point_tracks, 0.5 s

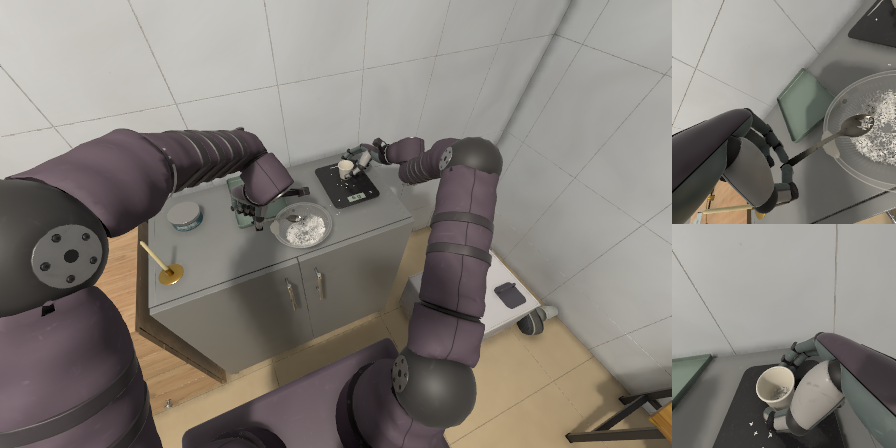R 36 -195 994, -73 51 45, -16 -77 62, 50, tips 15 10 139, 24 75 141, 6 75 141, -9 32 70, -22 32 63. L -214 -2 736, -23 71 67, 46 69 -57, 0, tips 17 -30 122, 17 -49 123, 7 -36 71, -9 -34 63, -22 -34 56. Camera 692, 0 -63 -77
0: (371.6, 147.2, 0.940)
1: (346.8, 174.9, 0.972)
2: (343.3, 162.3, 1.016)
3: (0.015, 0.010, 0.139)
4: (0.024, 0.075, 0.141)
5: (0.006, 0.075, 0.141)
6: (-0.009, 0.032, 0.070)
7: (-0.022, 0.032, 0.063)
10: (255.9, 186.2, 0.656)
11: (255.1, 224.8, 0.731)
12: (252.9, 219.6, 0.742)
13: (0.017, -0.030, 0.122)
14: (0.017, -0.049, 0.123)
15: (0.007, -0.036, 0.071)
16: (-0.009, -0.034, 0.063)
17: (-0.022, -0.034, 0.056)

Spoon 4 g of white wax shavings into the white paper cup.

0: (372.0, 146.2, 0.941)
1: (347.0, 173.2, 0.975)
2: (343.8, 162.4, 1.013)
3: (0.015, 0.014, 0.139)
4: (0.024, 0.069, 0.141)
5: (0.006, 0.070, 0.141)
7: (-0.022, 0.032, 0.062)
10: (262.8, 178.8, 0.673)
11: (264.2, 217.0, 0.751)
12: (261.6, 212.2, 0.762)
13: (0.017, -0.032, 0.121)
14: (0.018, -0.046, 0.121)
16: (-0.009, -0.034, 0.062)
